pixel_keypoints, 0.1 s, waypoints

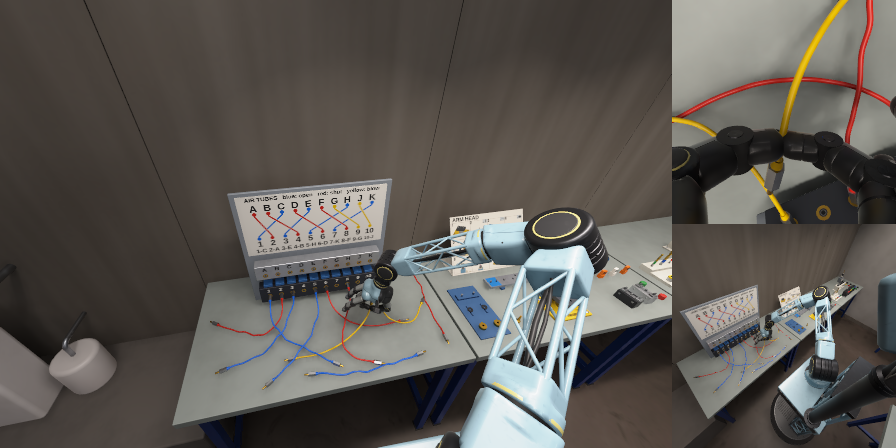R 135 345 1074, -16 74 66, -96 -27 7, 0, tips 0 -11 157, 30 95 176, 0 6 159, -30 94 176. Base. Head -9 36. Camera 1004, 0 -81 -58

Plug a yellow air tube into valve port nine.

R540597513533622512529620510t500516490i500500500m500475483r500500500 B500500500 E499500
